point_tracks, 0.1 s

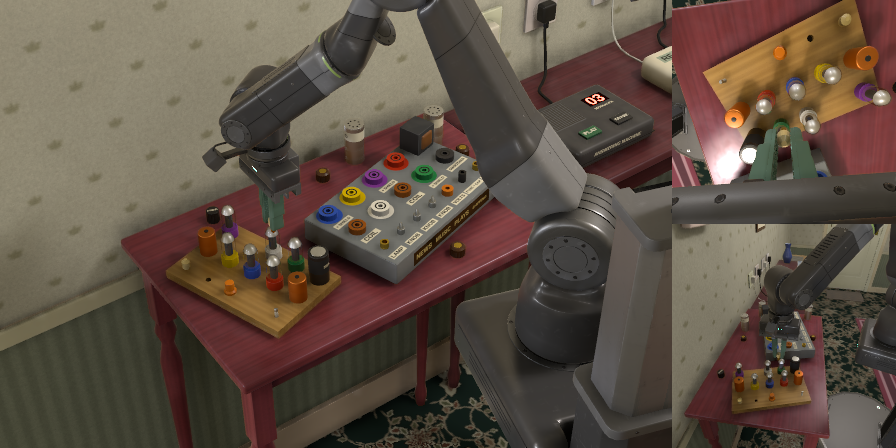R -99 -9 1756, 2 78 63, -54 -52 66, 13. Camera 2025, -3 -78 -63
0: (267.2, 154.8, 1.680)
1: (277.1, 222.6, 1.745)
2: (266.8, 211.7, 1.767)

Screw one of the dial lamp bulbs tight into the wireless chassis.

0: (303.0, 153.7, 1.686)
1: (313.9, 218.3, 1.756)
2: (299.5, 213.1, 1.767)
